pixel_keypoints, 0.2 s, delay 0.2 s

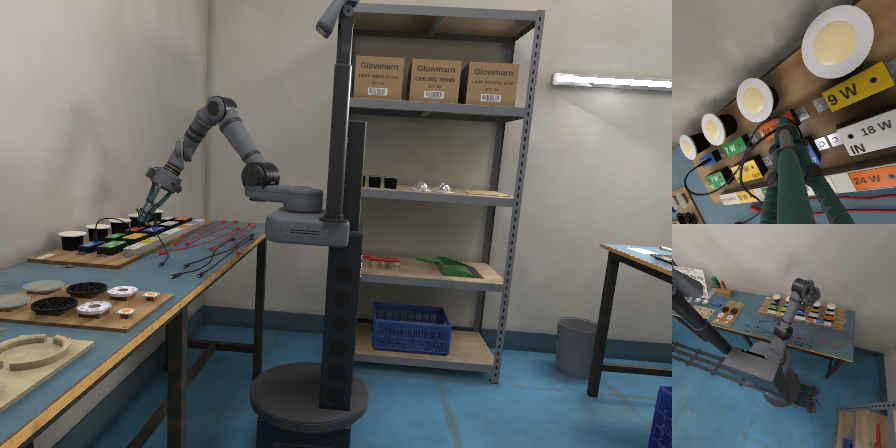R -717 -19 1730, -47 87 -15, -17 7 98, 10. Base. Camera 1124, 6 -99 -16

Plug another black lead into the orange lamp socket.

R324448500306489496308490504 B500500500
